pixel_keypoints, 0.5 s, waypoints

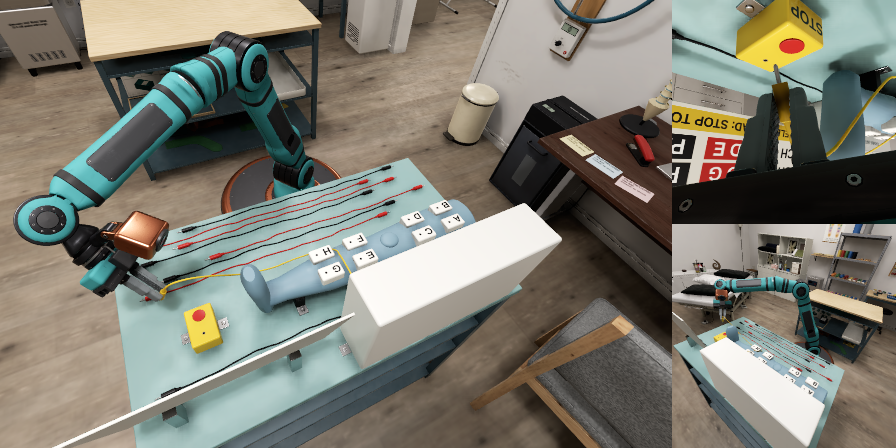R -361 137 713, 60 63 48, 13 -68 72, 10. Base. Camera 1651, 7 -61 -79

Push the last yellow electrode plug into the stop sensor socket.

R285591560337640522343627508 B500500500
